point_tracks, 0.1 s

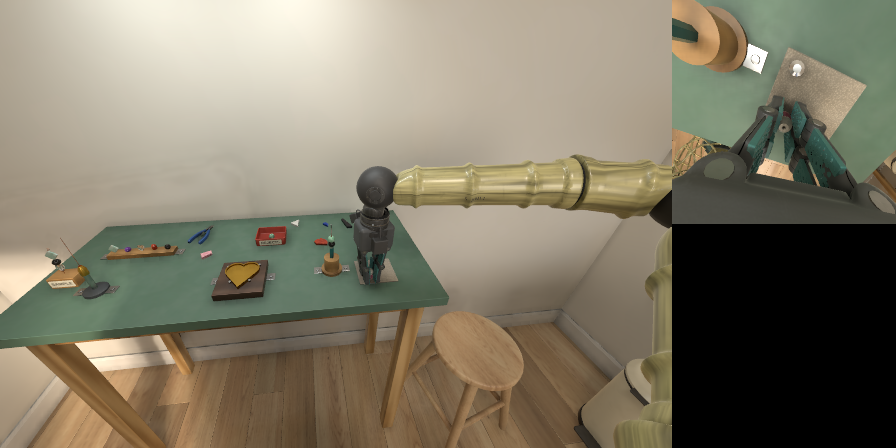R 85 122 644, 0 85 52, 97 -12 20, 13. Camera 469, 0 -85 -53
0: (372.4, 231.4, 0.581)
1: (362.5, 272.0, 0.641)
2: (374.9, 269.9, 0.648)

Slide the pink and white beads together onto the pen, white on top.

0: (373.2, 224.1, 0.571)
1: (363.9, 265.8, 0.631)
2: (374.9, 264.0, 0.637)
